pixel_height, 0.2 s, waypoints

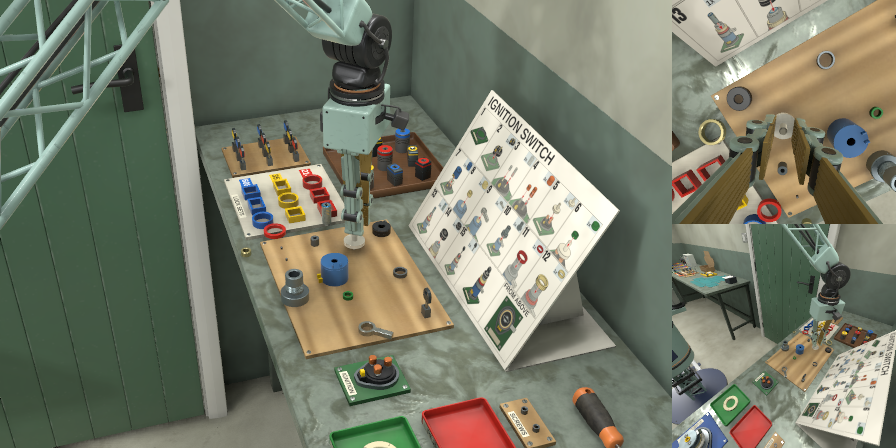R 24 867 1334, 0 100 0, -34 0 -94, 23. Base. Camera 938, -1 55 83, 100 2 0

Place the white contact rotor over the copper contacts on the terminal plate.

R356223056500500500500 B500500500
